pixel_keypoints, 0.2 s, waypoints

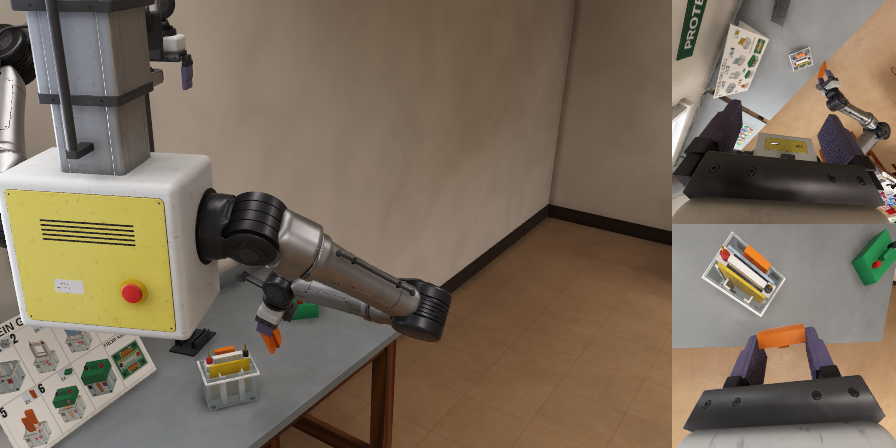R -156 229 1609, -24 59 77, 38 -67 64, 49. L -385 -318 1523, 0 92 39, 99 6 -14, 94. Base. Camera 1069, 1 -92 -38

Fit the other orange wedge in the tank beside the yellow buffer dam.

R432602501414653502431631498 L324206500 B500500500
